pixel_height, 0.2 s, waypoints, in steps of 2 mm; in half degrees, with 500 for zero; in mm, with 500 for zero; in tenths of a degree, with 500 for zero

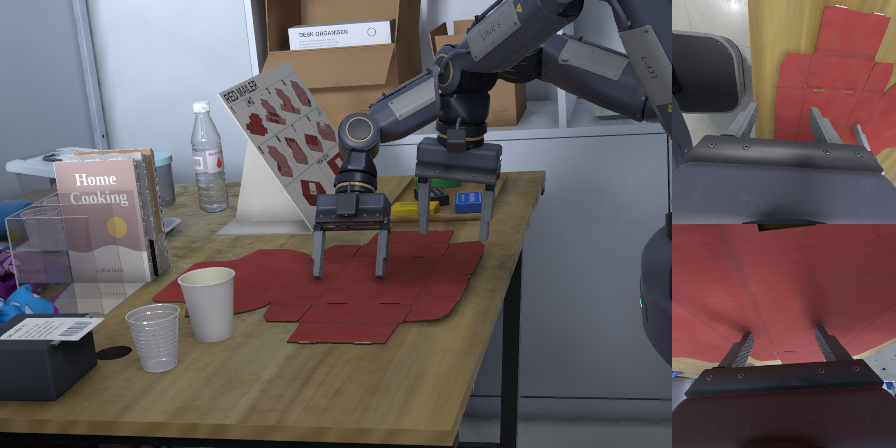R -32 528 1661, -16 81 -56, 96 0 -27, 89. L 123 431 1508, -14 99 4, -95 -14 27, 74. Base. Camera 1296, -3 26 96, 100 10 0

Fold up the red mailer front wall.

R351276379501500499501 L442221431498500496536
